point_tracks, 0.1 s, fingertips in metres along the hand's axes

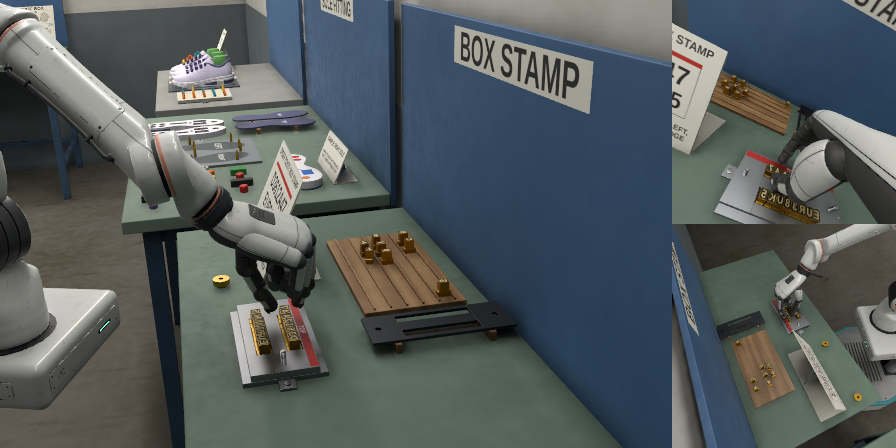R -80 115 1143, 7 84 53, 99 -14 9, 7, tips 22 46 177, 23 88 178, 9 63 94, -14 59 84, -31 58 76. Base. Camera 563, -4 -94 -35
0: (273.5, 232.2, 1.079)
1: (273.5, 299.5, 1.142)
2: (291.4, 296.8, 1.144)
3 thumb: (0.022, 0.046, 0.177)
4 index: (0.023, 0.088, 0.178)
5 middle: (0.009, 0.063, 0.094)
6 ring: (-0.014, 0.059, 0.084)
7 little: (-0.031, 0.058, 0.076)
base: (0.000, 0.000, 0.000)

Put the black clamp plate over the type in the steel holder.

0: (272.0, 217.5, 1.072)
1: (271.8, 286.1, 1.134)
2: (290.4, 283.3, 1.137)
3 thumb: (0.021, 0.045, 0.177)
4 index: (0.022, 0.088, 0.178)
5 middle: (0.009, 0.063, 0.097)
6 ring: (-0.014, 0.058, 0.087)
7 little: (-0.031, 0.058, 0.080)
